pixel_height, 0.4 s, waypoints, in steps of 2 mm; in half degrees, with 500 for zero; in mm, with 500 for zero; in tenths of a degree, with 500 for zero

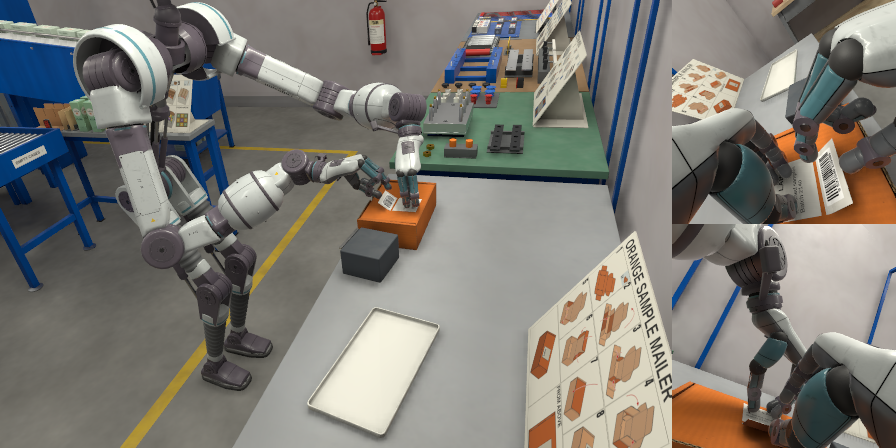R 60 642 1254, 72 67 -20, 56 -73 -39, 11, tips 22 36 153, 23 81 155, 9 54 93. L 137 665 1231, 6 100 -3, 8 2 100, 22, tips 21 -38 153, 29 -80 154, 6 -81 154. Base. Camera 1565, -5 51 86, 99 10 0

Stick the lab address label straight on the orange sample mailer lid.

R382190459500500500501t500500500i500500500m500500500 L409201443501500500507t496505501i500495501m500500499 B500500500
